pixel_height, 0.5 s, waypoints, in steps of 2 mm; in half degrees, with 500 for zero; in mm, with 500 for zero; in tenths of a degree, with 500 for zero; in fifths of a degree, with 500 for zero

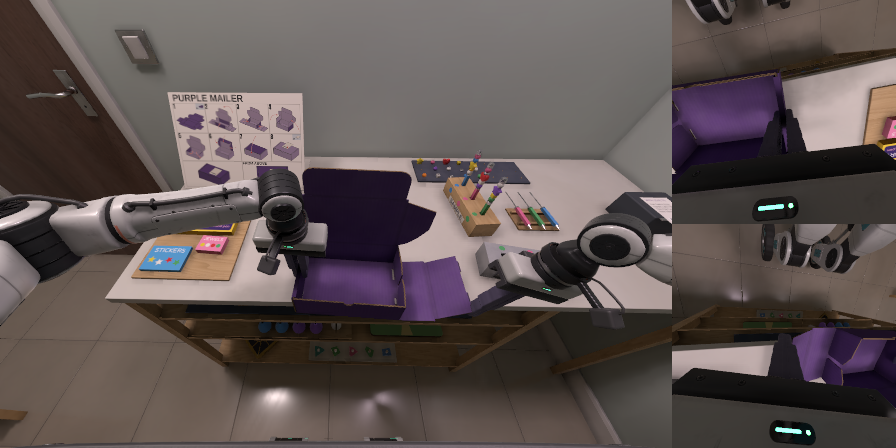R 293 500 208, -31 95 2, -95 -31 8, 0. L -82 492 295, 0 99 11, -100 -1 7, 9. Base. Head 0 48. Camera 1327, 0 74 67, 100 0 0

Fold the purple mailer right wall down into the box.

R447277452498500474501 L301270417500500500491 E499500
